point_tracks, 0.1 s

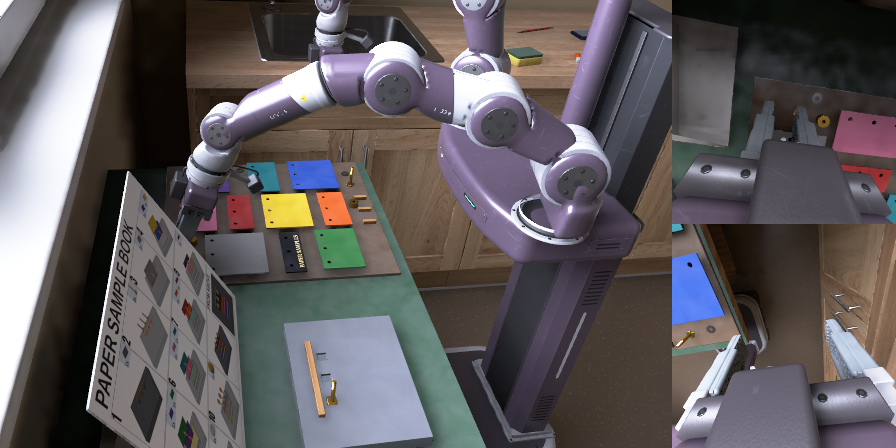R -25 -316 1484, -8 81 58, -19 -59 79, 94. L -269 19 1081, -42 77 48, -16 -59 79, 25. Base. Camera 1555, 8 -81 -59
0: (328.5, 42.6, 1.414)
1: (329.1, 101.8, 1.439)
2: (320.8, 81.8, 1.529)
10: (203.3, 178.7, 1.024)
11: (182.0, 226.2, 1.099)
12: (181.2, 241.5, 1.064)
base: (0.000, 0.000, 0.000)

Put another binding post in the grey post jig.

0: (328.6, 42.6, 1.414)
1: (329.1, 101.8, 1.439)
2: (320.8, 81.8, 1.529)
10: (203.2, 175.8, 1.023)
11: (184.1, 221.7, 1.104)
12: (179.6, 236.8, 1.068)
